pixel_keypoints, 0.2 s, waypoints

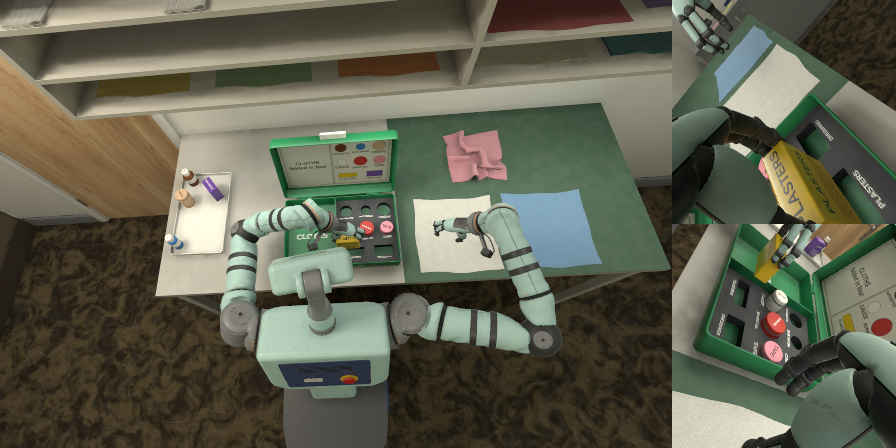R 340 37 1078, 7 39 92, -91 -36 22, 48, tips 13 9 104, 18 69 106, 3 70 105. L 35 49 1131, 6 39 92, -100 7 4, 69, tips 13 -1 104, 18 -82 105, 4 -83 105. Base. Camera 1209, -7 -39 -92

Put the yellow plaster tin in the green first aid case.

R620493500622524499597509501t500500500i500500500m500500500 L512502506502524505525522505t500484500i500510501m500506500 B500499500
